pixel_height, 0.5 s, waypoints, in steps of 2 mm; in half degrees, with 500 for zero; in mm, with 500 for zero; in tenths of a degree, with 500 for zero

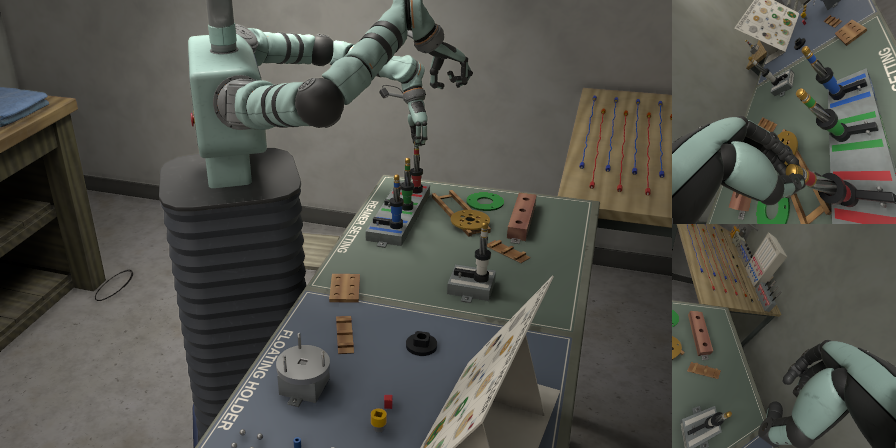R 227 559 1579, 0 100 0, 98 0 18, 14, tips 14 21 91, 14 58 92, 5 36 62. L 203 871 2024, -1 100 1, -33 -2 94, 6, tips 14 -29 104, 19 -49 105, 5 -46 105. Base. Camera 1952, -2 49 87, 100 3 0

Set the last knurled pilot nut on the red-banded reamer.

R450089696500500500501t500499500i500500500m500500500 L417141540499540500498t500500500i500499500m500499500 B500500500
